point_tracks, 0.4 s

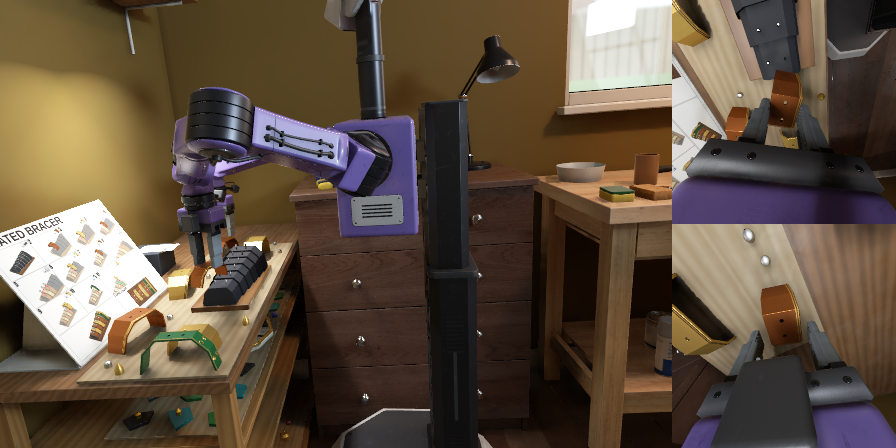R -383 27 1549, 8 97 24, -93 -1 36, 64. L -287 83 1034, 8 97 23, 89 3 -45, 39. Base. Camera 444, -8 -97 -24
0: (216.0, 195.8, 1.520)
1: (231.6, 231.1, 1.534)
2: (210.5, 230.7, 1.564)
10: (199.1, 207.7, 1.007)
11: (217.5, 260.9, 1.021)
12: (197.1, 259.1, 1.048)
base: (0.000, 0.000, 0.000)

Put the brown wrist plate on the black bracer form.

0: (216.0, 195.8, 1.521)
1: (231.6, 231.1, 1.534)
2: (210.5, 230.7, 1.564)
10: (204.5, 205.8, 1.036)
11: (214.9, 259.6, 1.040)
12: (209.3, 253.6, 1.090)
